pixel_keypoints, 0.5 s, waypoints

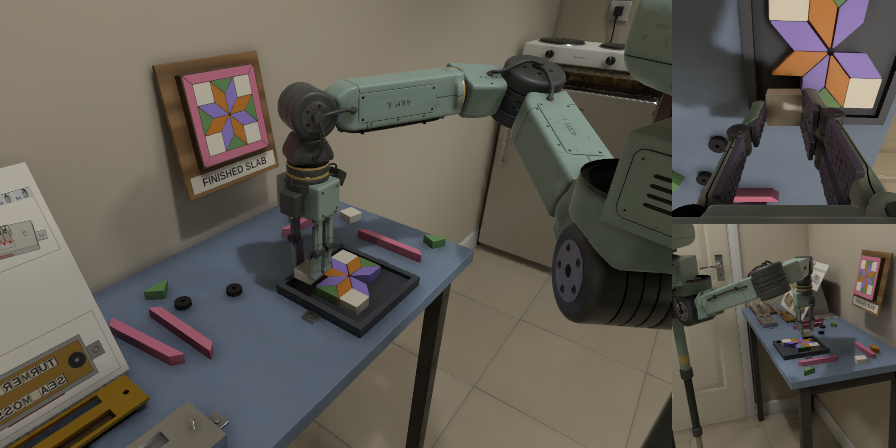R -44 59 758, -2 88 48, 80 30 -52, 34. Base. Camera 486, 2 -88 -48

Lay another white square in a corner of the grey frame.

R473452511464543508485558513 B500500500
